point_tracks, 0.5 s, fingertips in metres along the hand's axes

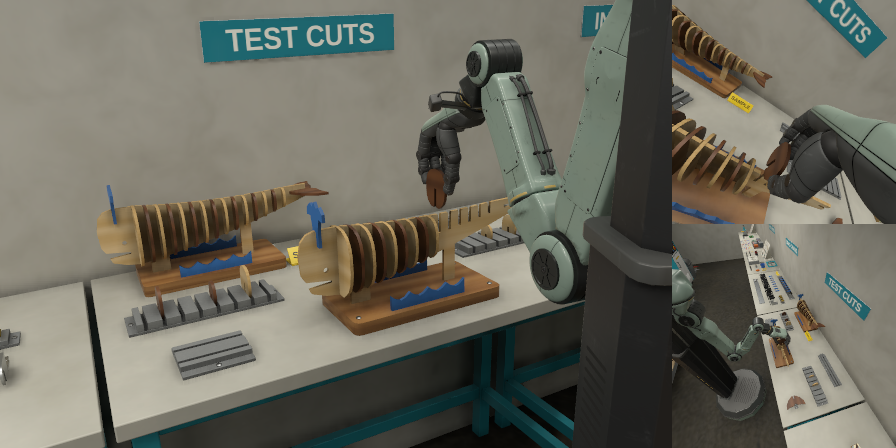R 199 -83 1113, 2 93 37, -32 -35 88, 45, tips 19 23 148, 28 95 150, 6 81 148, -16 83 146. Base. Camera 1307, -5 -95 -31
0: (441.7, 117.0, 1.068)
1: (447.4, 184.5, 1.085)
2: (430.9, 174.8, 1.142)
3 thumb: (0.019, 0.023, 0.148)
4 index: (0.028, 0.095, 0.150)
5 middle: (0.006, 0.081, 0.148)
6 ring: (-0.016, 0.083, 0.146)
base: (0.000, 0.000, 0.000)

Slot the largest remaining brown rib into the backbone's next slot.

0: (443.0, 118.7, 1.066)
1: (446.8, 185.2, 1.088)
2: (433.9, 177.8, 1.132)
3 thumb: (0.023, 0.047, 0.143)
4 index: (0.027, 0.073, 0.146)
